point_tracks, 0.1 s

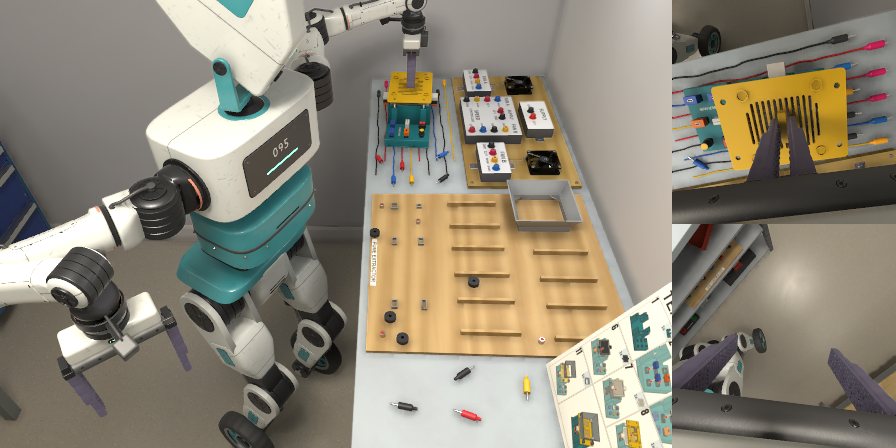R -305 252 869, 6 72 69, -84 41 -35, 128. L 232 -440 1698, 6 72 69, 15 -69 71, 11. Base. Camera 993, -6 -72 -69
0: (116.9, 339.2, 0.785)
1: (186.3, 359.2, 0.894)
2: (96.0, 407.1, 0.843)
10: (411.3, 44.3, 1.614)
11: (410.2, 78.4, 1.708)
12: (409.6, 83.5, 1.687)
base: (0.000, 0.000, 0.000)

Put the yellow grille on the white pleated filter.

10: (411.5, 47.8, 1.622)
11: (410.3, 82.4, 1.712)
12: (409.9, 85.7, 1.698)
